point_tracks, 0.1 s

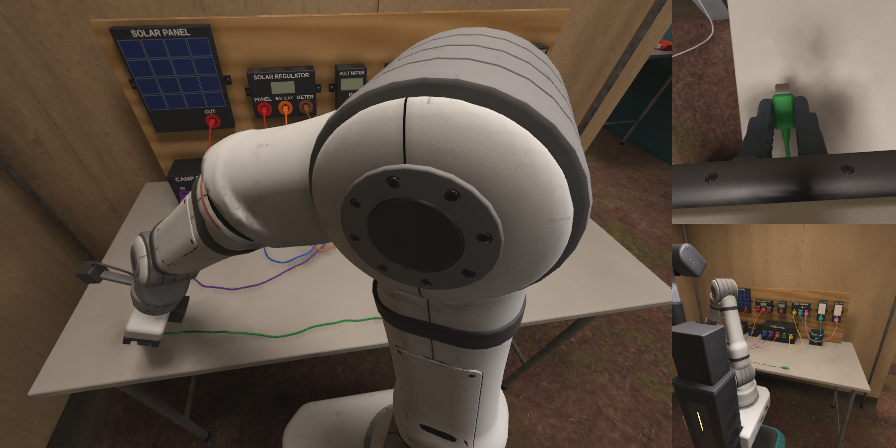R -332 191 505, -49 66 56, -11 -69 71, 17. Base. Head -8 44. Camera 550, 0 -72 -70
0: (156.4, 295.9, 0.438)
1: (143.1, 341.5, 0.492)
2: (150.5, 321.5, 0.518)
base: (0.000, 0.000, 0.000)
head: (-0.141, 0.769)

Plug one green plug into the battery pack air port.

0: (176.4, 283.6, 0.436)
1: (163.0, 322.7, 0.501)
2: (167.8, 312.2, 0.515)
